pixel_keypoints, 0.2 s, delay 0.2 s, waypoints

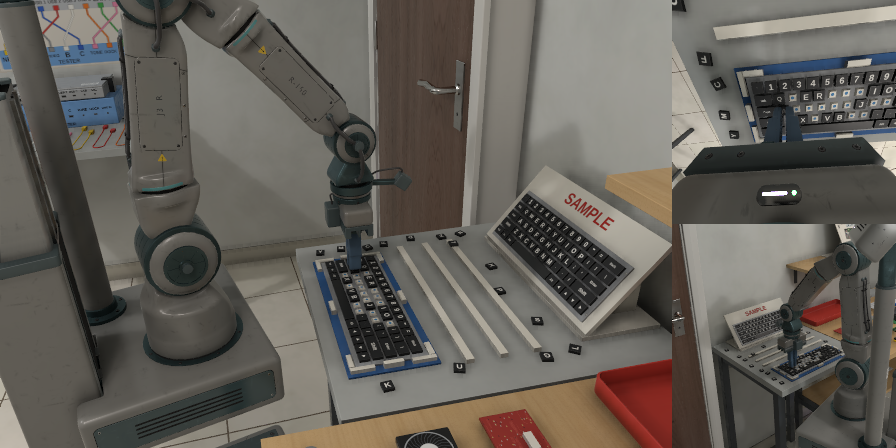R 32 64 975, 5 90 44, 18 43 -89, 5. Base. Camera 518, -5 -90 -44

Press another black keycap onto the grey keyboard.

R515466504515552506519565501 B500500500
